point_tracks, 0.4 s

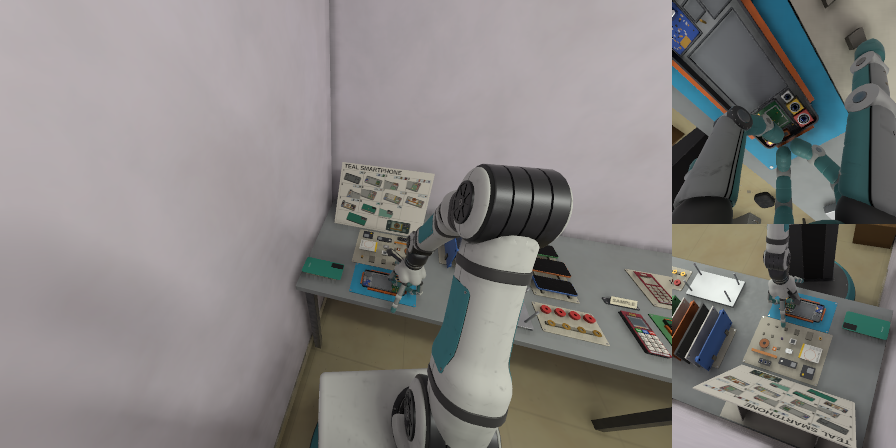R 260 242 856, 0 73 69, 97 18 -19, 14, tips 0 -14 133, 106 -34 135, 10 12 133, -9 12 133, -106 -34 135. Base. Camera 780, 0 -73 -69
0: (410.3, 267.8, 0.774)
1: (398.6, 285.3, 0.860)
2: (407.7, 287.3, 0.853)
3: (0.000, -0.014, 0.133)
4: (0.106, -0.034, 0.135)
5: (0.010, 0.012, 0.133)
6: (-0.009, 0.012, 0.133)
7: (-0.106, -0.034, 0.135)
base: (0.000, 0.000, 0.000)

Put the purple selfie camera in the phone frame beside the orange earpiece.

0: (408.5, 257.2, 0.791)
1: (397.5, 276.6, 0.873)
2: (405.8, 276.0, 0.875)
3: (0.000, -0.015, 0.133)
4: (0.111, -0.036, 0.130)
5: (0.009, 0.012, 0.133)
6: (-0.009, 0.012, 0.132)
7: (-0.112, -0.036, 0.130)
